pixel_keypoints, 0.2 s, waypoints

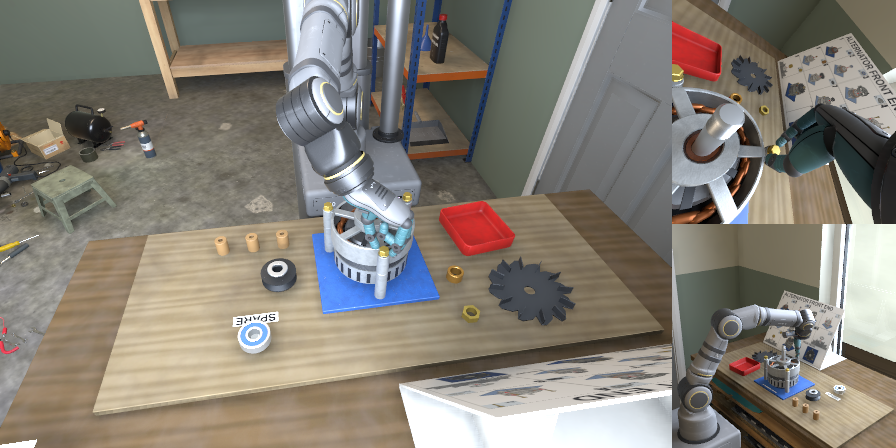R 70 33 555, 1 74 67, 88 32 -35, 8, tips 14 24 104, 13 52 106, 5 38 53. Base. Camera 527, -1 -74 -67

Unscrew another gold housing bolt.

R556428497543519508554542485t499496500i500505499m500499506 B500500500
